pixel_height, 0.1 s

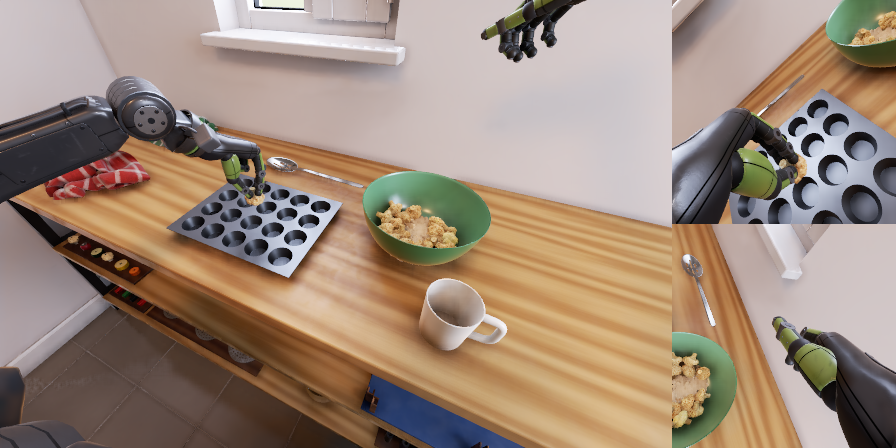R 288 102 460, 1 100 -1, -25 1 97, 0, tips 64 96 80, 23 81 105, 5 84 111, -13 78 105, -32 69 91. L -167 318 451, 8 100 3, -59 7 -80, 3, tips 15 -39 124, 24 -53 125, 6 -60 126, -10 -43 56, -22 -42 50. Base. Head 15 42. Camera 437, 0 67 74, 100 0 0

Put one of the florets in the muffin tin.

R527067335t500499499i500500500m500500500r500500500l500500500 L227193107498497503497t500491497i499502499m500509496r500500500l501501500 B500500500 E499500
